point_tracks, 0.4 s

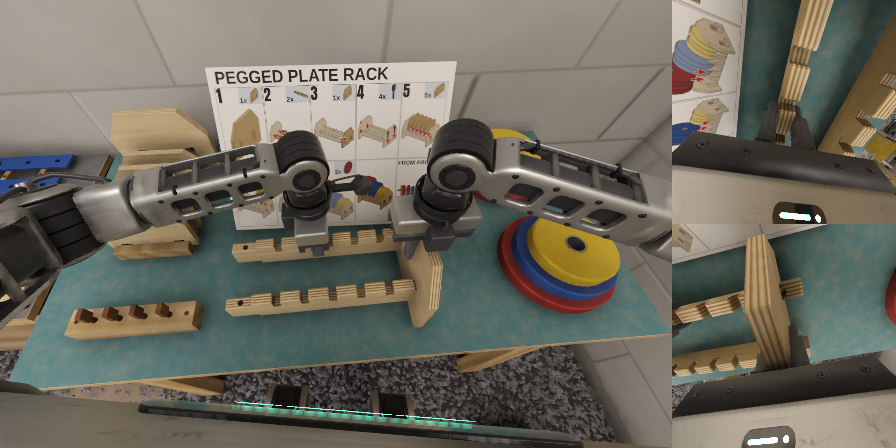R 133 44 488, 0 56 83, 100 -7 5, 15. L -34 38 546, 4 56 83, 8 83 -56, 18. Base. Head 4 56. Camera 524, 0 -56 -83
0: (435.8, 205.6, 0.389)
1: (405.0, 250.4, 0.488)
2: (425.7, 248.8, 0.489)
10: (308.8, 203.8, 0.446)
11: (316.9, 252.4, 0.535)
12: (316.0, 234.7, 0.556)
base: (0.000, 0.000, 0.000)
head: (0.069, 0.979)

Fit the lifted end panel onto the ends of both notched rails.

0: (436.7, 205.5, 0.388)
1: (409.4, 249.9, 0.487)
2: (421.7, 249.1, 0.488)
10: (308.4, 204.1, 0.447)
11: (317.3, 255.9, 0.532)
12: (316.0, 231.7, 0.561)
head: (0.069, 0.977)
